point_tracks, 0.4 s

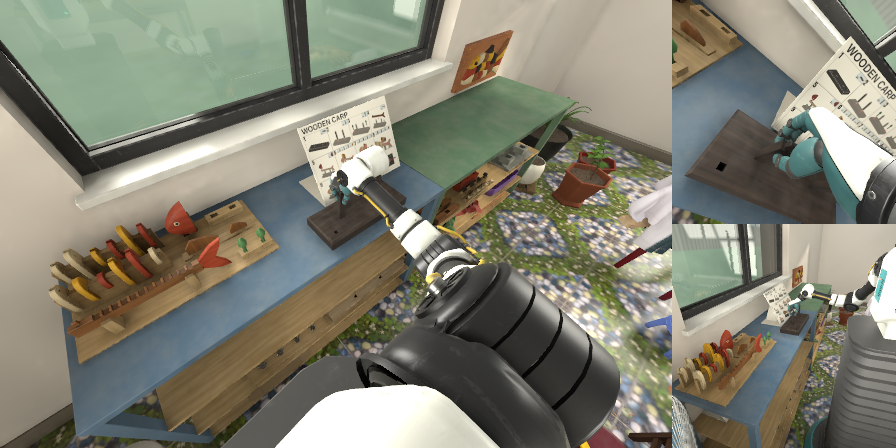R 19 -84 877, 2 66 76, -60 -60 53, 12, tips 15 33 124, 24 60 125, 6 60 125, -9 40 60, -20 38 55. Base. Head -43 49. Camera 740, 0 -65 -76
0: (340.7, 168.1, 0.786)
1: (343.7, 200.2, 0.868)
2: (337.8, 194.9, 0.885)
3: (0.015, 0.033, 0.124)
4: (0.024, 0.060, 0.125)
5: (0.006, 0.060, 0.125)
6: (-0.009, 0.040, 0.060)
7: (-0.020, 0.038, 0.055)
base: (0.000, 0.000, 0.000)
head: (-0.750, 0.855)

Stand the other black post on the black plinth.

0: (341.1, 164.3, 0.776)
1: (345.1, 198.0, 0.855)
2: (337.2, 191.0, 0.877)
3: (0.015, 0.027, 0.125)
4: (0.024, 0.065, 0.125)
5: (0.007, 0.066, 0.126)
6: (-0.010, 0.040, 0.060)
7: (-0.020, 0.038, 0.054)
